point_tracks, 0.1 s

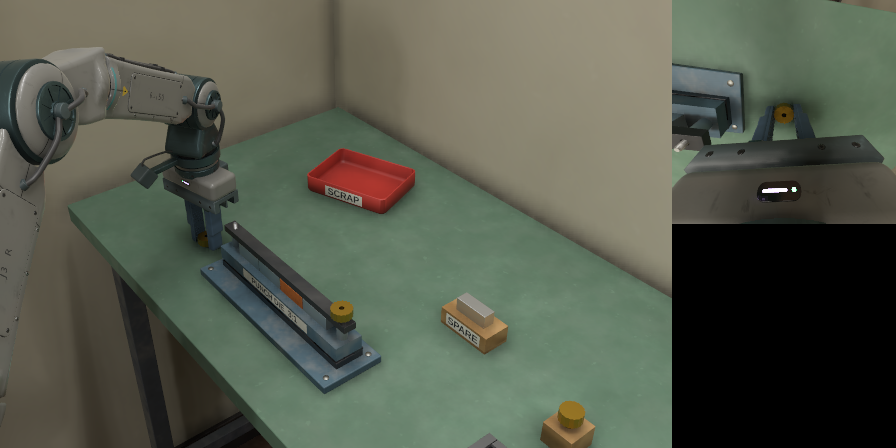R -195 19 1237, 2 83 56, -76 -35 54, 27. Camera 730, -2 -82 -57
0: (196.4, 166.4, 1.170)
1: (216.3, 241.0, 1.224)
2: (195.3, 229.9, 1.250)

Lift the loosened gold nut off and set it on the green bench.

0: (196.7, 166.7, 1.169)
1: (220.1, 243.0, 1.220)
2: (192.3, 228.5, 1.253)
